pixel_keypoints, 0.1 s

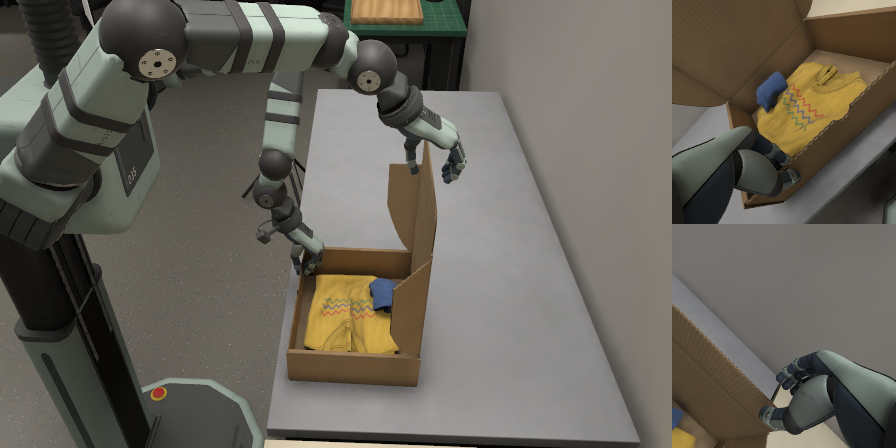R 146 -85 876, 2 71 70, 100 3 -6, 34, tips 13 16 104, 18 63 105, 4 62 105, -10 63 102. L -71 103 1241, -19 82 54, -98 -16 -9, 0, tips 12 -32 104, 16 -42 105, 3 -44 105, -10 -43 103. Base. Camera 1702, 0 -78 -63

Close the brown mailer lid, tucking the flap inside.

R597325511580424510610424508t500505499i500497500m500499500r500497500 L476502500461568500473571501t503480491i500510496m500504498r500505499 B500500500
